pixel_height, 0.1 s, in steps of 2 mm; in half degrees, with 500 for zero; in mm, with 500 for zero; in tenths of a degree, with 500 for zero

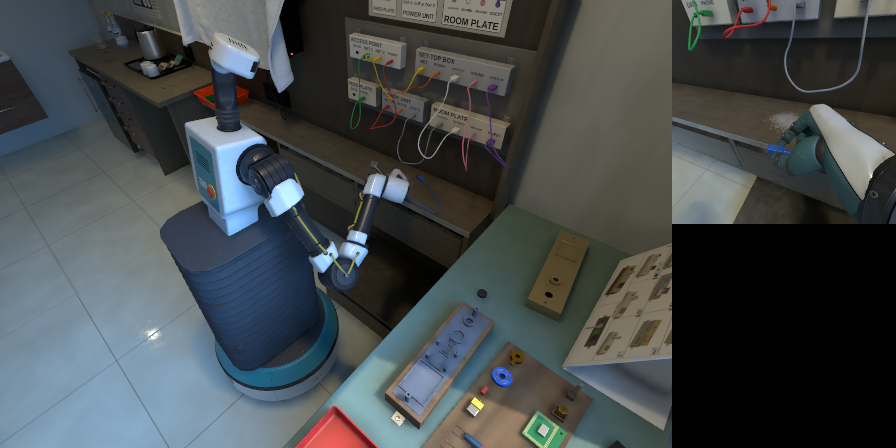R 116 827 1087, -41 74 53, 66 -16 73, 2, tips 17 33 124, 16 56 126, 6 45 64, -10 43 57, -22 41 52. Base. Camera 1643, -5 68 73, 100 7 0

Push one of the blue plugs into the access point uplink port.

R382184408500500500498t500508498i501492498m500500499r500500499l500500500 B489548509
